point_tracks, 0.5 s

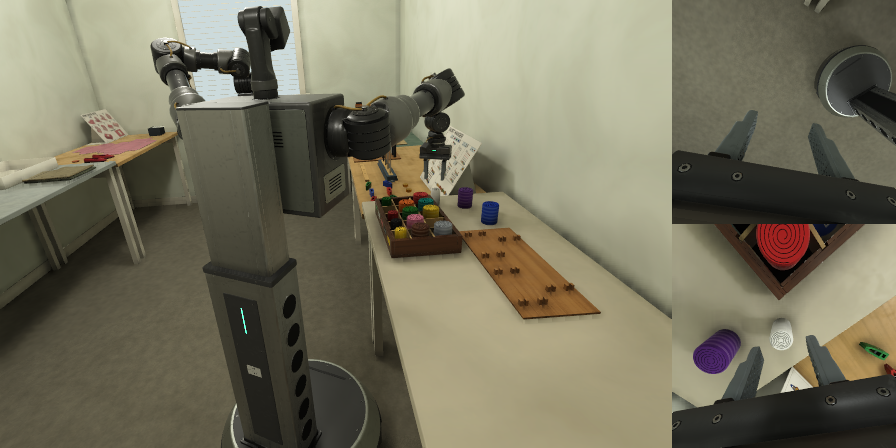R 381 -184 1469, 6 91 41, -90 -13 41, 52. L -321 -333 1488, 7 91 41, 28 38 -88, 62. Base. Camera 571, -7 -91 -41
0: (434.9, 144.6, 1.420)
1: (442.8, 176.1, 1.454)
2: (424.1, 174.7, 1.483)
10: (248.3, 106.7, 1.439)
11: (254.3, 140.2, 1.452)
12: (252.5, 136.5, 1.524)
base: (0.000, 0.000, 0.000)

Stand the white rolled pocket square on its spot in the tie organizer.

0: (436.5, 149.6, 1.433)
1: (444.5, 180.7, 1.465)
2: (426.1, 179.2, 1.498)
10: (248.3, 106.7, 1.439)
11: (254.2, 140.2, 1.451)
12: (252.5, 136.5, 1.524)
